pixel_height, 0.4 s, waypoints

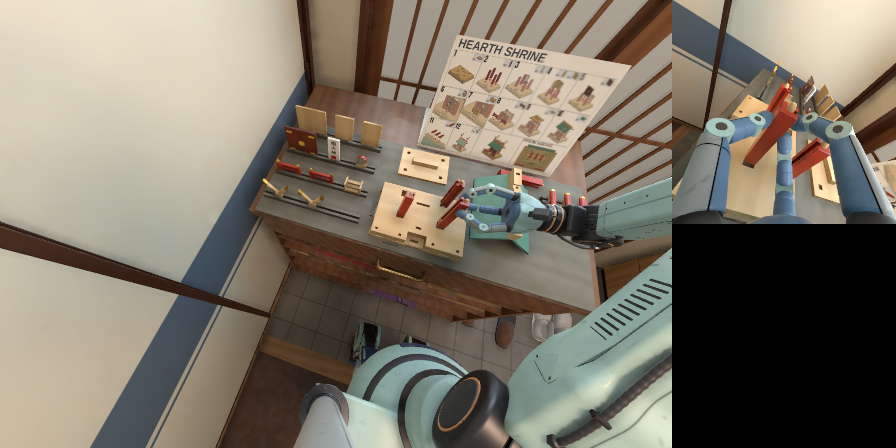R 294 491 274, -94 16 29, 29 0 96, 19, tips 0 -22 146, 12 9 144, -13 8 144. Base. Camera 641, 0 91 42, 100 0 0

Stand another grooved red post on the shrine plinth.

R460205141500496495485t500514494i499488497m499491498
